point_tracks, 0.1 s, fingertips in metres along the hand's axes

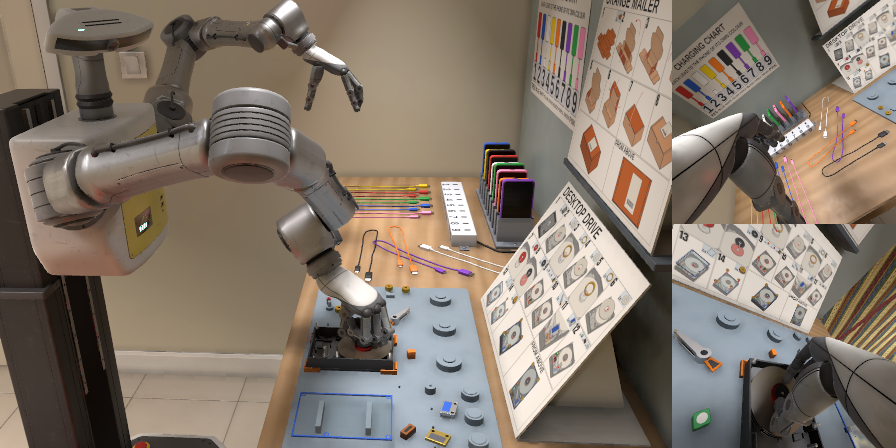R 51 213 1128, 7 94 34, 80 15 -57, 12, tips 16 31 122, 18 71 124, 6 47 80, -11 43 71. L -10 -291 1566, 3 93 38, -100 -1 9, 104, tips 9 10 133, 25 -112 135, 6 -113 135, -11 -113 131. Base. Camera 662, -2 -92 -38
0: (360.2, 281.6, 1.087)
1: (356.5, 340.3, 1.138)
2: (371.3, 345.0, 1.119)
3 thumb: (0.016, 0.031, 0.122)
4 index: (0.018, 0.071, 0.124)
5 middle: (0.006, 0.047, 0.080)
6 ring: (-0.011, 0.043, 0.071)
10: (329.5, 55.2, 1.520)
11: (306.1, 105.3, 1.571)
12: (356.0, 104.8, 1.560)
13 thumb: (0.009, 0.010, 0.133)
14 index: (0.025, -0.112, 0.135)
15 middle: (0.006, -0.113, 0.135)
16 ring: (-0.011, -0.113, 0.131)
base: (0.000, 0.000, 0.000)

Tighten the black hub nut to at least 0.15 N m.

0: (359.1, 282.0, 1.083)
1: (354.5, 342.1, 1.130)
2: (372.4, 341.6, 1.127)
3 thumb: (0.017, 0.031, 0.122)
10: (329.4, 55.3, 1.520)
11: (306.1, 105.3, 1.571)
12: (355.9, 104.8, 1.560)
